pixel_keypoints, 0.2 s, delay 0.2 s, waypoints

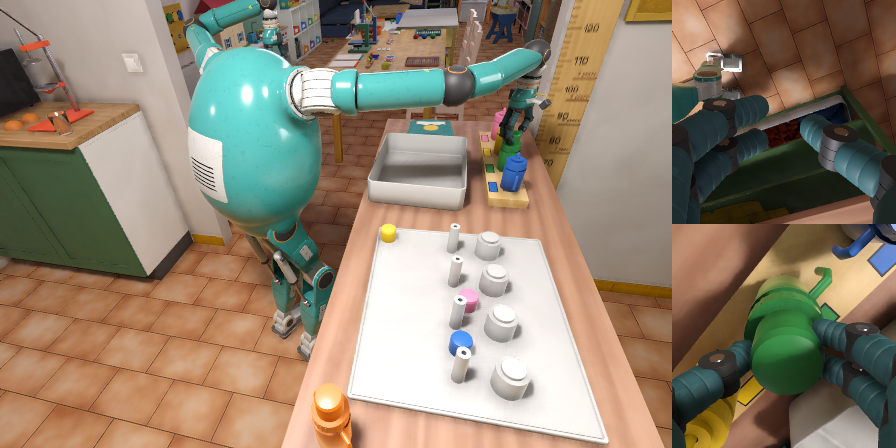R 554 -276 1129, 5 80 60, -86 34 -39, 31, tips 0 -24 144, 12 24 146, -12 24 146. L -235 -621 1454, 6 80 60, 62 -50 60, 19, tips 0 19 145, 12 -17 147, -12 -17 147. Base. Camera 1475, -6 -79 -61

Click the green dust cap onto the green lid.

R686307499682363501669369498t500496500i500504501m500504500 L436218500443267498438269503t500500500i500500500m500501500 B500500500
